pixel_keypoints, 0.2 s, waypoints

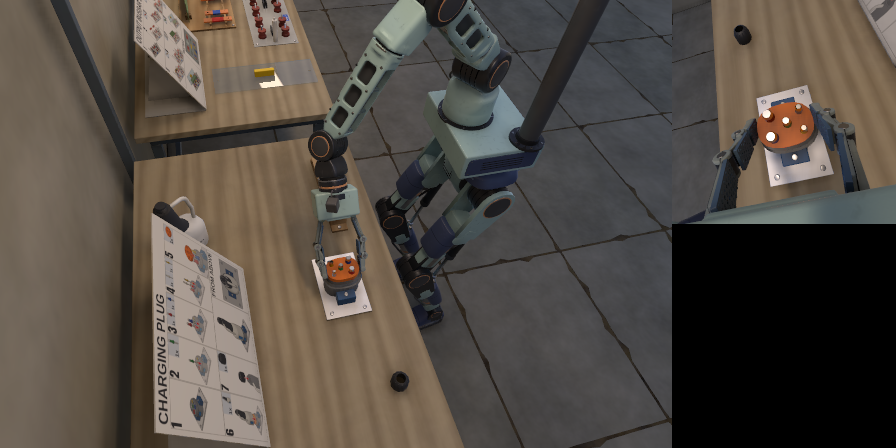R 15 96 1075, 11 95 28, -97 17 -19, 76. Base. Camera 999, 4 -61 -79

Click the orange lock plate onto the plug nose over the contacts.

R500493510523561511487571513 B500500500
